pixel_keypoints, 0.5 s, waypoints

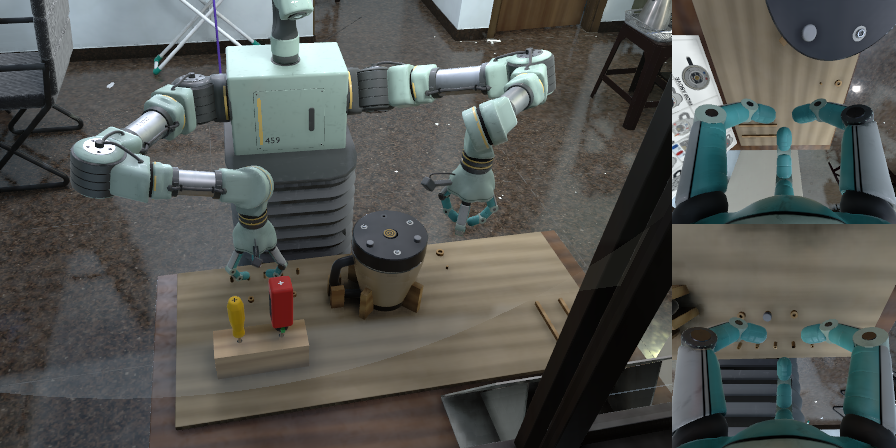R -175 107 1308, -3 76 65, -94 -25 25, 42, tips 0 -29 133, 25 15 133, -25 15 132. L 261 3 1217, -4 76 65, -65 -51 57, 21, tips 0 19 132, 16 -10 132, -16 -9 132. Base. Camera 1046, 3 -76 -65

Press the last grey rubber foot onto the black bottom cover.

R433533537448596535422583536t500501501i500500500m500500500 L669428487647491488664506487t500499500i499500500m500500500 B500500500
